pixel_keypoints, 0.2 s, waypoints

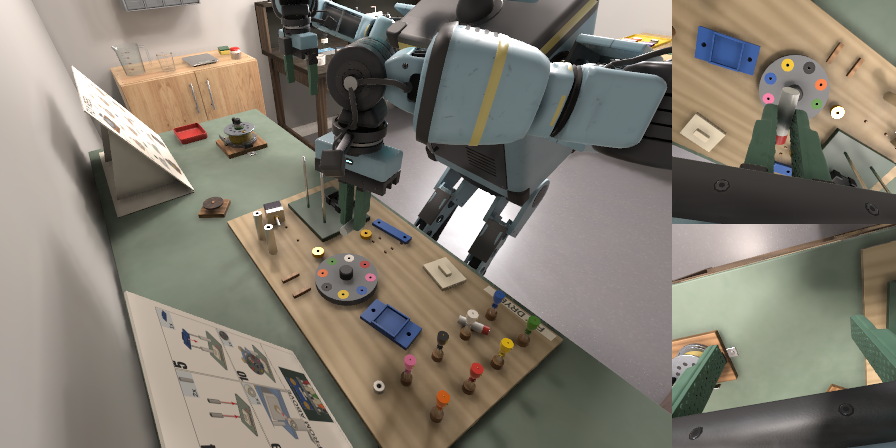R -90 -367 898, 2 77 64, 55 52 -65, 110. L 26 -8 524, -3 79 61, -80 -38 46, 13. Base. Camera 522, -3 -77 -64

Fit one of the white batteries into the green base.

R460213500 L517336567505443547516448565 B500500500
